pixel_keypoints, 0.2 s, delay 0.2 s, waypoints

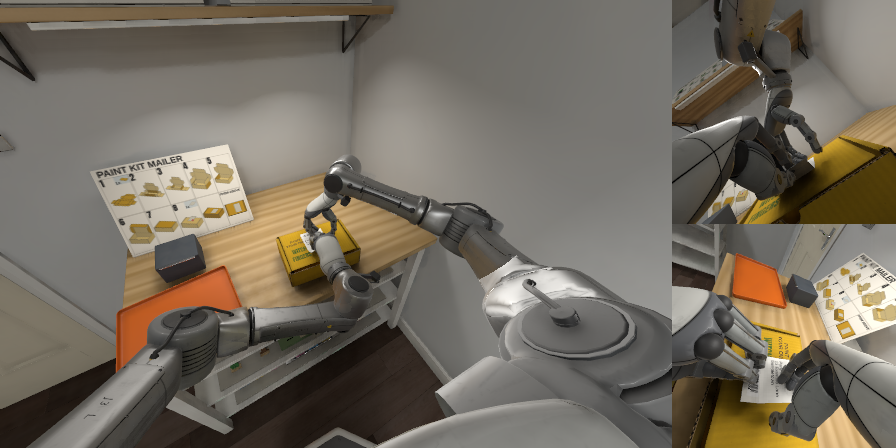R -41 30 799, 19 76 62, -98 11 17, 39, tips 14 23 134, 25 79 135, 6 78 135, -11 79 132. L -43 67 748, -33 5 94, 30 95 5, 0, tips 17 -44 133, 25 -56 135, 6 -57 135, -11 -53 130. Base. Camera 1457, 0 -74 -68

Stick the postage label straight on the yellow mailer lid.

R478472507498513506477516508t500499500i500500500m500500500r500501500 L497532500486535500484526500t496489497i499506498m500504498r500501500 B500500500
